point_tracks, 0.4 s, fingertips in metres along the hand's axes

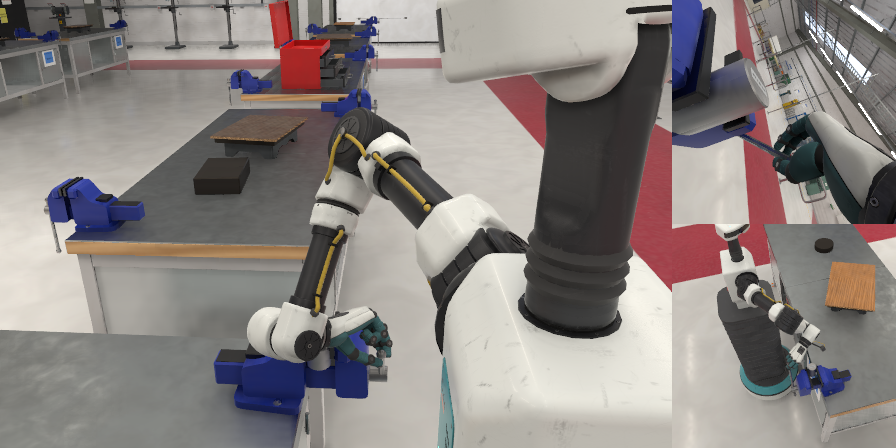R 78 231 1020, 67 68 29, 46 -70 55, 6, tips 16 35 124, 24 58 126, 6 54 125, -10 41 57, -22 41 52. Camera 1639, -2 -92 -39
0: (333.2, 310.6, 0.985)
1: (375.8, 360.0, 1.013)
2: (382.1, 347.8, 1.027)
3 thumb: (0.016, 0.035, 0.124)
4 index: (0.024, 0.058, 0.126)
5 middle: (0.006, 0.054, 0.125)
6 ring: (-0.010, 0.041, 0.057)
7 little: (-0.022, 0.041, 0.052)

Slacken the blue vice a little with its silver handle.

0: (333.0, 310.8, 0.985)
1: (374.2, 363.1, 1.010)
2: (383.3, 345.3, 1.031)
3 thumb: (0.016, 0.027, 0.125)
4 index: (0.024, 0.066, 0.126)
5 middle: (0.006, 0.063, 0.125)
6 ring: (-0.010, 0.041, 0.058)
